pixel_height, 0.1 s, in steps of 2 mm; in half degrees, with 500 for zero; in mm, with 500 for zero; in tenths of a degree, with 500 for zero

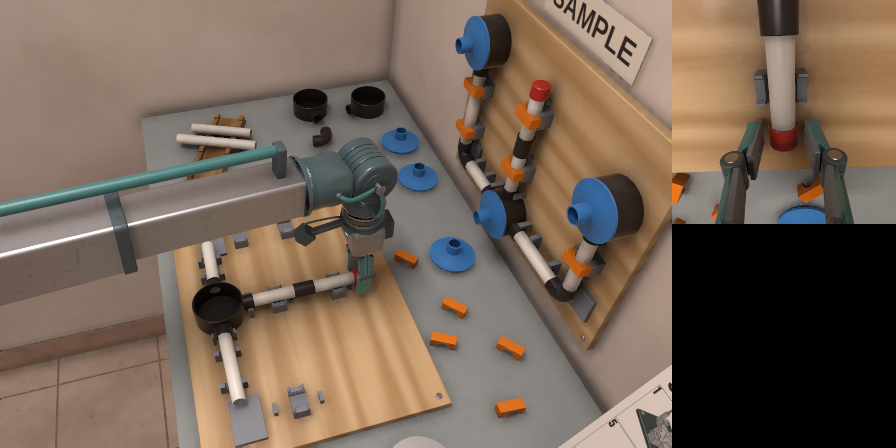R 48 770 627, 0 100 0, -28 0 96, 37. Base. Camera 1662, 1 72 69, 100 -1 0

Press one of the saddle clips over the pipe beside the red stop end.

R359272447 B500500500
